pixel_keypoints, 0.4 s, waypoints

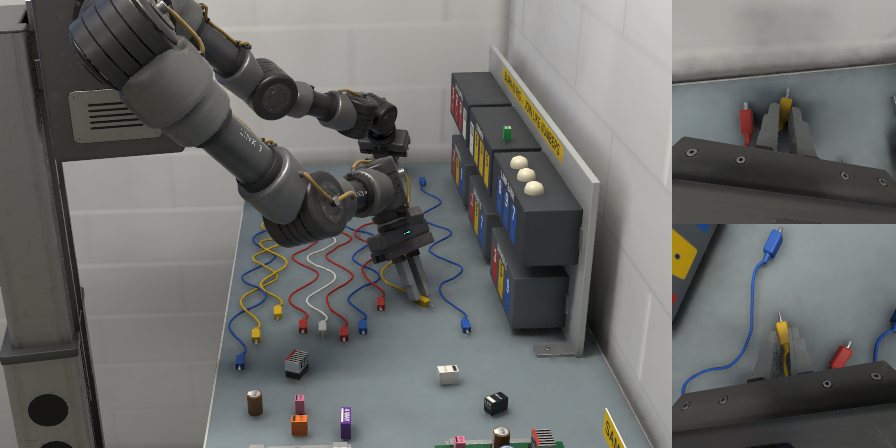R 145 120 1666, 33 94 2, -75 28 -59, 13. L 131 -143 2261, 21 48 85, 95 11 -29, 13. Base. Camera 813, -2 -91 -41

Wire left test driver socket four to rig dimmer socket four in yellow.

R558493496585586494577591499 L545357497557400498550400497 B500500500
